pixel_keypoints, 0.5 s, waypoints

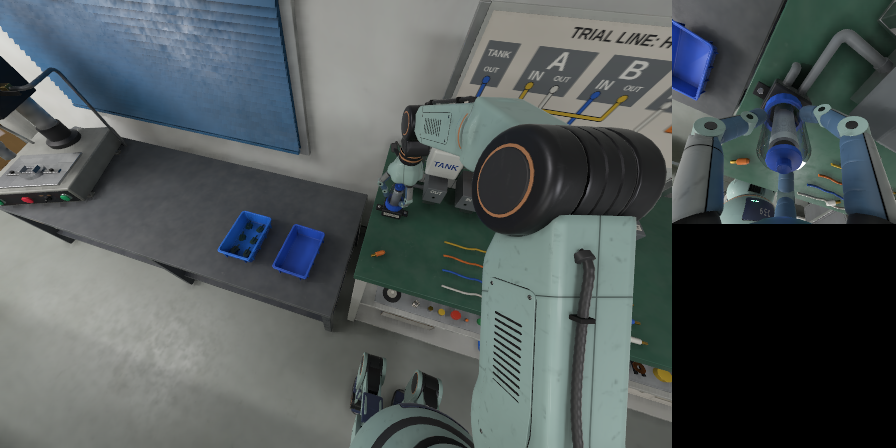R 191 -89 729, 0 54 84, 96 24 -15, 45, tips 0 -31 146, 28 13 147, -24 18 146. Base. Camera 647, 0 -54 -84

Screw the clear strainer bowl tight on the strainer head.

R575387415541429436587445419t500461500i532522500m464517500 B500500500
